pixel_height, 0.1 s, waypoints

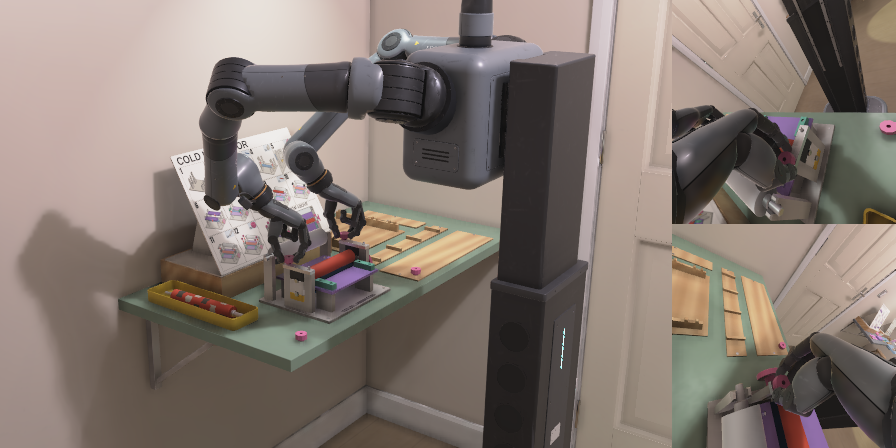R 18 677 2024, 0 100 0, 98 0 19, 15, tips 16 31 123, 25 64 124, 6 62 124, -13 41 58. L -106 677 1854, 0 100 0, -98 0 -19, 16, tips 18 -30 123, 25 -63 124, 6 -63 124, -13 -42 57. Base. Camera 799, 0 31 95, 100 0 0

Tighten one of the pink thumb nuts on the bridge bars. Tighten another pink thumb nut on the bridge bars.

R344231123500579500485t504522491i499487495m500489495r500501499 L289255122499579500484t501472489i499511496m500512495r500499500 B500500500
